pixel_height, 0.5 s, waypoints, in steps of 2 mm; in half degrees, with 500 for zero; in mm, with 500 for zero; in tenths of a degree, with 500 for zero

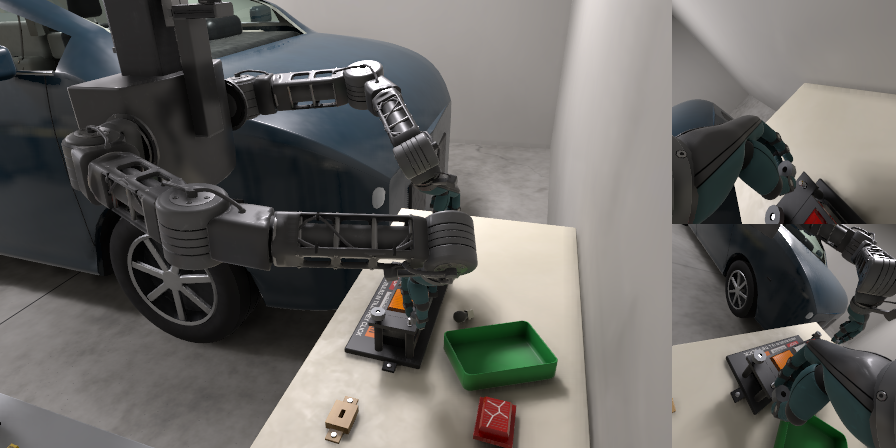R 110 529 683, 1 100 0, -12 0 99, 19, tips 15 27 124, 24 61 126, 6 61 125, -10 42 56. L 218 525 1000, 0 100 0, -65 0 -76, 18, tips 15 -29 124, 24 -62 126, 7 -63 125, -10 -42 56. Base. Camera 1517, -3 45 89, 100 6 0

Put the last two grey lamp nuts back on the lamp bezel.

R409308491499422501485t501514496i498492498m500495498r500500500 L441230491501472500486t502484495i498509497m500506498r500500501 B500500500
